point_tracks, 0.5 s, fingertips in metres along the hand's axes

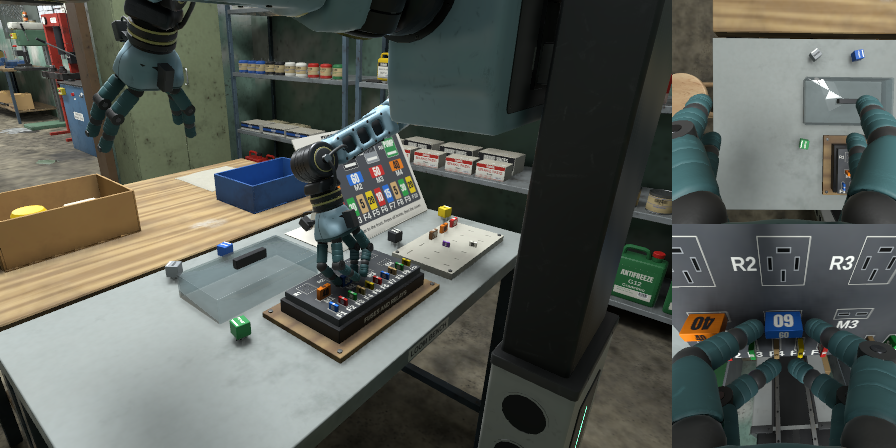R 31 95 834, 32 93 16, 65 -34 68, 32, tips 19 -24 129, 19 25 131, -19 11 127, -19 -10 127. L -286 -141 661, -34 71 62, 67 -29 69, 112, tips 19 66 131, 19 -66 131, -19 -66 131, -19 66 131. Base. Camera 491, 0 -92 -38
0: (330.9, 213.8, 0.815)
1: (342.4, 279.4, 0.816)
2: (359.7, 268.0, 0.852)
3 thumb: (0.019, -0.024, 0.129)
4 index: (0.019, 0.025, 0.131)
5 middle: (-0.019, 0.011, 0.127)
6 ring: (-0.019, -0.010, 0.127)
10: (149.8, 52.4, 0.587)
11: (183.5, 122.6, 0.706)
12: (98.0, 135.1, 0.616)
13 thumb: (0.019, 0.066, 0.131)
14 index: (0.019, -0.066, 0.131)
15 middle: (-0.019, -0.066, 0.131)
16 ring: (-0.019, 0.066, 0.131)
base: (0.000, 0.000, 0.000)

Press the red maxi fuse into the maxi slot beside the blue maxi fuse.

0: (344.9, 187.7, 0.830)
1: (355.5, 252.5, 0.830)
2: (372.9, 241.9, 0.868)
3 thumb: (0.019, -0.025, 0.131)
4 index: (0.019, 0.026, 0.131)
5 middle: (-0.019, 0.025, 0.131)
6 ring: (-0.019, -0.025, 0.131)
10: (149.9, 52.2, 0.586)
11: (183.5, 122.6, 0.706)
12: (98.0, 135.0, 0.615)
